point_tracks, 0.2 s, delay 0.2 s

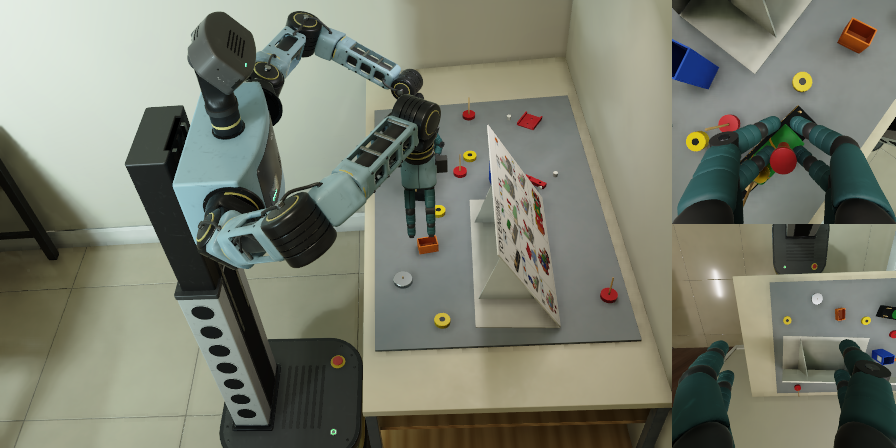R 165 -36 1402, 12 68 72, 6 -73 68, 112, tips 19 -66 131, 19 66 131, -19 66 131, -19 -66 131. L 247 -172 1937, 30 83 48, -84 46 -28, 9, tips 19 14 131, 19 -11 131, -19 -17 131, -19 17 131. Base. Camera 2213, -13 -68 -72
0: (417.1, 159.1, 1.315)
1: (420.4, 229.7, 1.357)
2: (418.8, 181.5, 1.447)
3: (0.019, -0.066, 0.131)
4: (0.019, 0.066, 0.131)
5: (-0.019, 0.066, 0.131)
6: (-0.019, -0.066, 0.131)
10: (415.5, 119.5, 1.880)
11: (422.0, 161.7, 1.933)
12: (430.7, 157.0, 1.941)
13: (0.019, 0.014, 0.131)
14: (0.019, -0.011, 0.131)
15: (-0.019, -0.017, 0.131)
16: (-0.019, 0.017, 0.131)
base: (0.000, 0.000, 0.000)

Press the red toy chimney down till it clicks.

0: (417.0, 159.1, 1.315)
1: (420.3, 229.7, 1.357)
2: (418.8, 181.4, 1.447)
10: (415.5, 119.5, 1.880)
11: (418.1, 163.9, 1.929)
12: (434.6, 154.8, 1.945)
13: (0.019, 0.026, 0.131)
14: (0.019, -0.026, 0.131)
15: (-0.019, -0.026, 0.132)
16: (-0.019, 0.027, 0.132)
